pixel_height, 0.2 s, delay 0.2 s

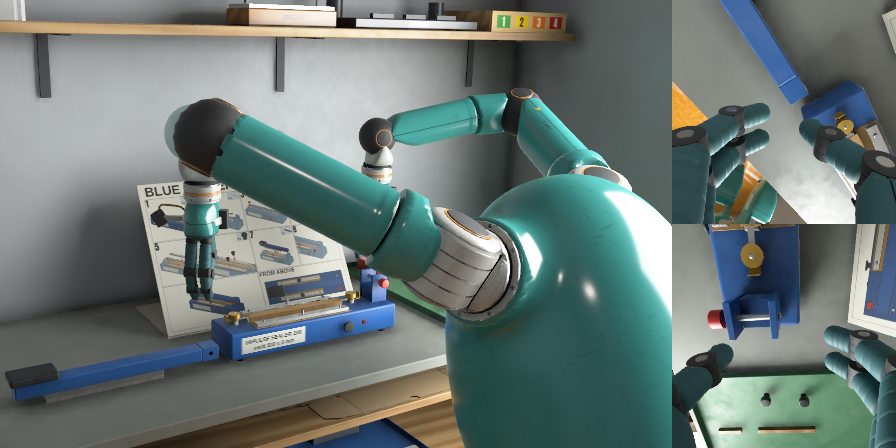R 87 442 1526, 1 100 -3, -53 3 85, 71, tips 0 -49 146, 12 38 147, -12 40 147. L -208 428 1258, 1 100 0, 7 0 100, 23, tips 0 21 145, 12 -19 147, -12 -19 147. Base. Camera 578, 1 24 97, 100 -2 0

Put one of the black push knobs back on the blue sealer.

R402255118502499500470t500515500i500482500m500481500 L203286151500500500501t500500500i500500500m500500500
